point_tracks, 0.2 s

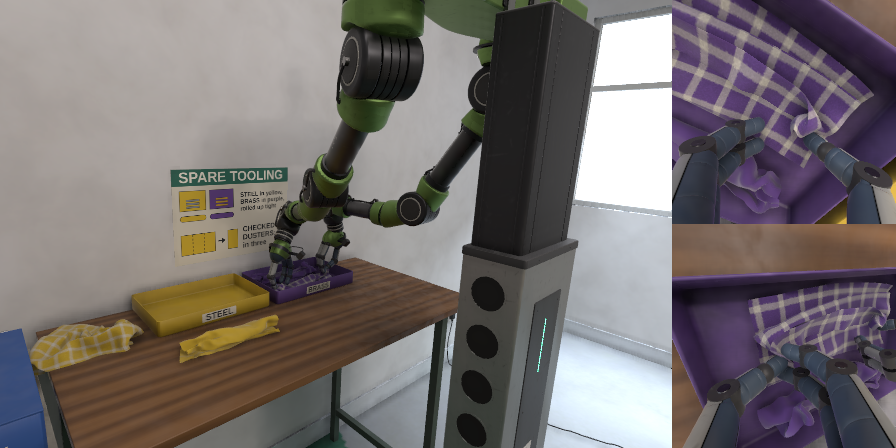R -45 161 1441, -33 94 -7, -68 -29 -67, 0, tips 0 -5 145, 12 6 146, -12 -2 145. L -189 197 1340, -7 95 29, -42 24 -88, 40, tips 0 29 145, 12 -28 147, -12 -28 146. Base. Camera 1344, 4 -98 -21
0: (333.6, 236.1, 1.448)
1: (324.6, 268.1, 1.447)
2: (320.7, 266.9, 1.434)
3: (0.000, -0.005, 0.145)
4: (0.012, 0.006, 0.146)
5: (-0.012, -0.002, 0.145)
10: (279.9, 248.3, 1.305)
11: (273.9, 285.0, 1.314)
12: (283.5, 278.4, 1.366)
13: (0.000, 0.029, 0.145)
14: (0.012, -0.028, 0.147)
15: (-0.012, -0.028, 0.146)
base: (0.000, 0.000, 0.000)

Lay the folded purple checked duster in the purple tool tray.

0: (333.7, 236.2, 1.449)
1: (324.7, 268.1, 1.447)
2: (320.8, 266.9, 1.434)
3: (0.000, 0.019, 0.130)
4: (0.012, -0.014, 0.136)
5: (-0.012, -0.017, 0.136)
10: (279.5, 248.6, 1.302)
11: (274.3, 284.9, 1.315)
12: (282.5, 279.3, 1.359)
13: (0.000, 0.024, 0.145)
14: (0.012, -0.023, 0.147)
15: (-0.012, -0.024, 0.146)
